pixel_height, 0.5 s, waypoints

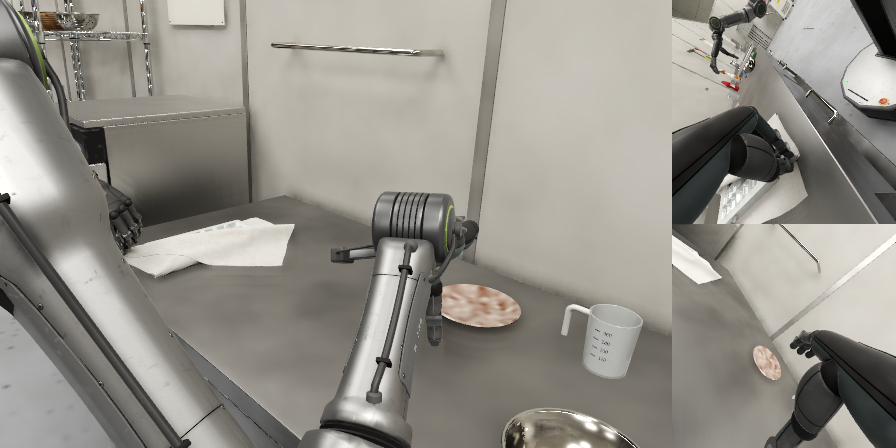R 158 349 682, 31 91 29, 19 -36 91, 114, tips 18 -34 136, 25 145 134, 5 144 136, -15 145 131, -34 139 110. L -508 498 1174, 28 94 20, -69 5 73, 0, tips 18 -51 149, 25 -66 151, 5 -57 149, -15 -59 145, -33 -61 130. Camera 530, 1 34 94, 100 -2 0

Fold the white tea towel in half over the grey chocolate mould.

R438289182500500500500t500500500i500500500r500500500l499502497 L120245032500500500533t500521499i500486498m500477500r500478499l500477500
